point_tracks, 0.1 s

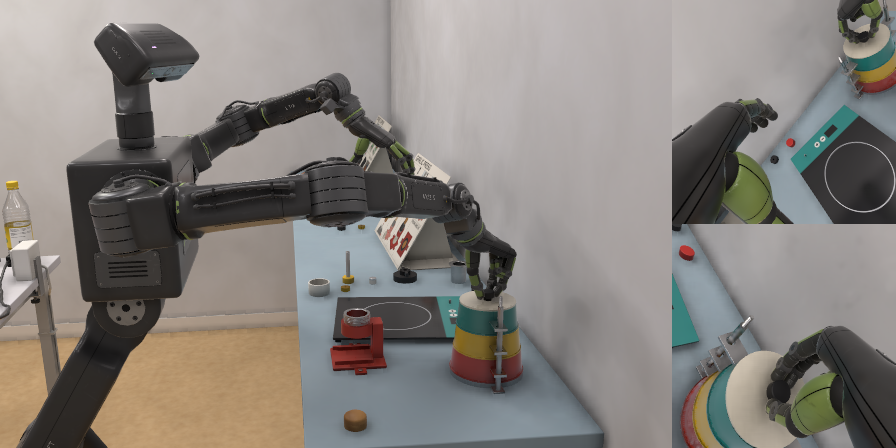R 292 128 1399, 7 97 25, 83 -19 53, 17, tips 15 30 124, 24 62 125, 6 63 125, -10 43 56, -22 42 50. L 94 -105 1637, 3 96 27, -96 -5 27, 96, tips 15 24 116, 21 -118 117, 4 -118 118, -12 -119 114, -28 -115 94. Base. Camera 664, -3 -97 -26
0: (485.3, 229.4, 1.368)
1: (479.2, 291.5, 1.389)
2: (492.9, 286.8, 1.408)
3: (0.015, 0.030, 0.124)
4: (0.024, 0.062, 0.125)
5: (0.006, 0.063, 0.125)
6: (-0.010, 0.043, 0.056)
7: (-0.022, 0.042, 0.050)
10: (376.0, 123.5, 1.605)
11: (351.9, 175.7, 1.653)
12: (401.9, 177.3, 1.621)
13: (0.015, 0.024, 0.116)
14: (0.021, -0.118, 0.117)
15: (0.004, -0.118, 0.118)
16: (-0.012, -0.119, 0.114)
17: (-0.028, -0.115, 0.094)
base: (0.000, 0.000, 0.000)

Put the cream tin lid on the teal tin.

0: (485.3, 230.1, 1.368)
1: (479.3, 292.2, 1.389)
2: (493.0, 287.5, 1.408)
3: (0.015, 0.029, 0.124)
4: (0.024, 0.064, 0.125)
5: (0.006, 0.065, 0.125)
7: (-0.021, 0.041, 0.051)
14: (0.021, -0.118, 0.116)
15: (0.004, -0.119, 0.117)
